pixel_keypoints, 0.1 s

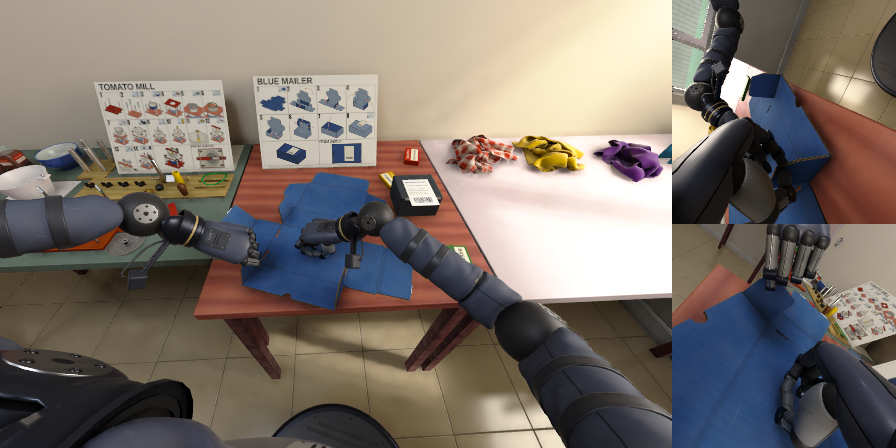R -65 83 644, -23 61 76, -94 -35 0, 0, tips 16 41 103, 19 51 107, 6 43 68, -10 41 61, -21 40 55. L -198 82 564, 11 33 94, -97 -19 18, 0, tips 18 -37 107, 20 -51 108, 6 -44 66, -9 -40 59, -21 -40 54. Base. Camera 523, 0 -69 -73

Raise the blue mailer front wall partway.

R483516534478557527471553527t501501502i500498499m500500500r500499500l500500500 L390515524412541515420543515t503482489i504517487m500500498r500499499l500499498 B500500500
